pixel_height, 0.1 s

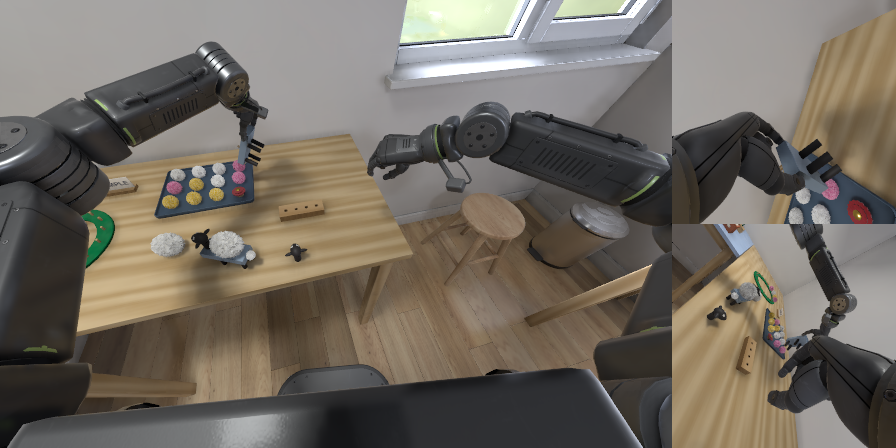R 95 325 388, -19 91 38, -97 -25 9, 12, tips 12 22 105, 13 56 106, 5 37 62, -9 34 55, -18 32 50. L -235 324 564, -34 94 6, -18 -1 -98, 27, tips 13 -12 105, 12 -65 105, 5 -37 53, -9 -36 47, -19 -35 43. Base. Camera 517, 0 79 61, 100 0 0

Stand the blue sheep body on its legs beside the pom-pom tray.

R379173192t500500500i500500500m500500500r500500500l501500499 L248130193500500500485t500490499i501510499m500500500r500500500l500500500 B487444567
